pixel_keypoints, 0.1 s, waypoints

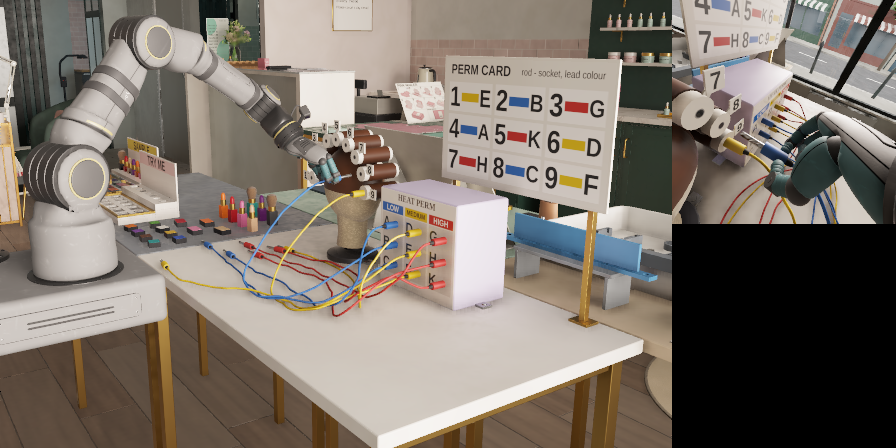R -10 -82 1475, 40 79 47, 55 20 -81, 4, tips 16 27 90, 15 49 92, 6 37 54. Base. Camera 486, 0 -97 -25

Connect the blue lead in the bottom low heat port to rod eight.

R470365500492437498496440501t500505498i501496498m500500500 B500501500
